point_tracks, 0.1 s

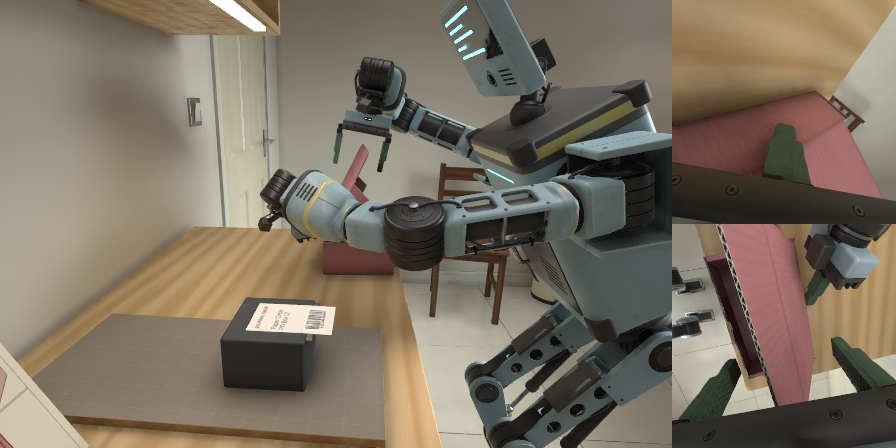R 54 -150 1000, -19 95 26, -98 -18 -6, 100. L -43 23 1018, 33 44 84, -10 -87 49, 0. Base. Camera 1228, 1 -96 -29
0: (367.5, 112.1, 0.969)
1: (381.0, 166.5, 1.004)
2: (333.2, 157.3, 0.996)
10: (298.4, 210.0, 0.917)
11: (317.6, 228.7, 1.023)
12: (318.2, 235.8, 1.013)
base: (0.000, 0.000, 0.000)

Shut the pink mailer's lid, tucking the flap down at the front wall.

0: (372.3, 127.8, 0.966)
1: (384.6, 182.0, 1.003)
2: (337.0, 172.0, 0.994)
10: (298.4, 210.2, 0.918)
11: (317.5, 228.9, 1.023)
12: (318.2, 236.0, 1.014)
